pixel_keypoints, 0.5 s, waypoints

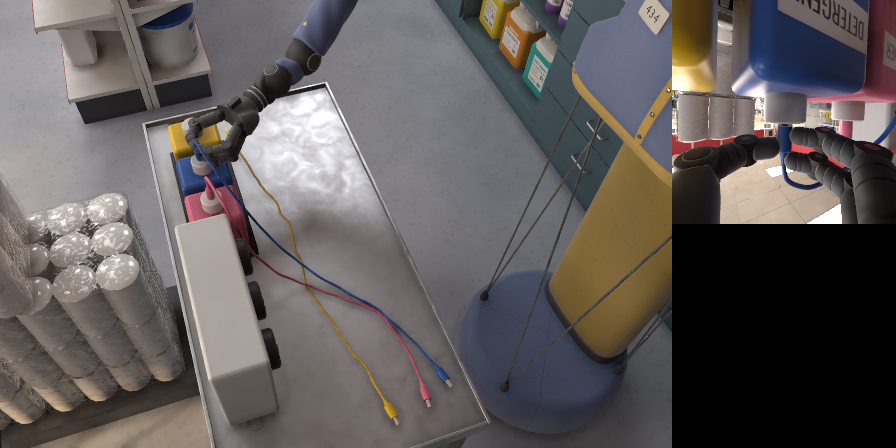R -320 -165 1435, -66 69 -28, 74 53 -42, 7, tips 0 -16 159, 15 15 160, -15 12 159. Camera 1275, 0 -58 -81

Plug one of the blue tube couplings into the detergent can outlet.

R400351512362397511367403513t500523483i500479488m500482489
